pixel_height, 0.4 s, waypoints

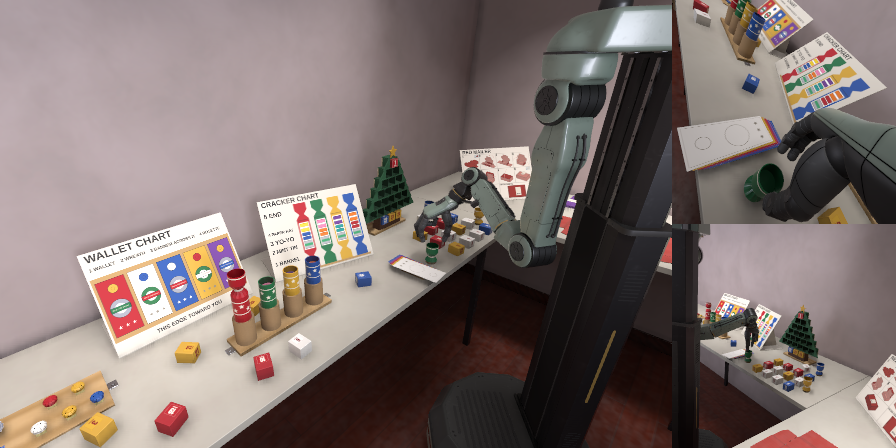R 362 617 1201, 0 100 0, -99 0 12, 61, tips 20 16 149, 31 96 150, 8 96 150, -14 48 79. Base. Camera 727, -1 42 91, 100 2 0

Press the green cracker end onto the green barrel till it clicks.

R431245073499500499501t499500500i500500500m500500500r500500499 B500500500
